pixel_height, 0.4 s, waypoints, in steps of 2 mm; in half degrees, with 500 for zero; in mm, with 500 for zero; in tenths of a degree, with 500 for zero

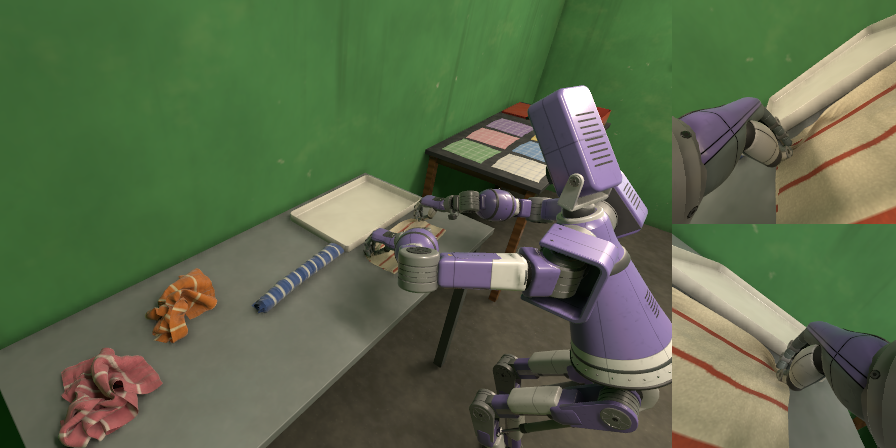R 366 840 1311, -28 93 25, -70 -37 61, 0, tips 15 44 122, 21 57 124, 5 55 124, -13 53 122. L 172 838 1088, -29 93 25, 70 38 -60, 0, tips 16 -42 123, 21 -57 125, 4 -56 125, -12 -51 122. Base. Camera 1702, 3 56 83, 100 -5 0

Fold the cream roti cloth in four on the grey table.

R419217434499500499500t501508497i499492497m500498499r500501500 L374249434499500498500t501488496i500509497m500503498r500500500 B500500500
